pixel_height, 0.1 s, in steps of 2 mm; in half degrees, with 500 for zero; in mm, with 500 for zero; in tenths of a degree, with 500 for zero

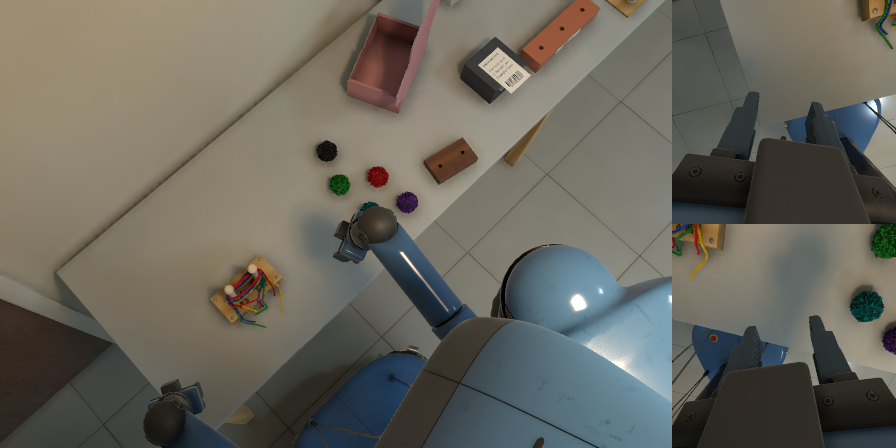R 19 1398 394, -26 96 11, 38 0 93, 50. L -315 1399 72, -9 96 26, 94 0 34, 50. Base. Camera 2366, 0 95 30, 100 0 0

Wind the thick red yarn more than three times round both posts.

done
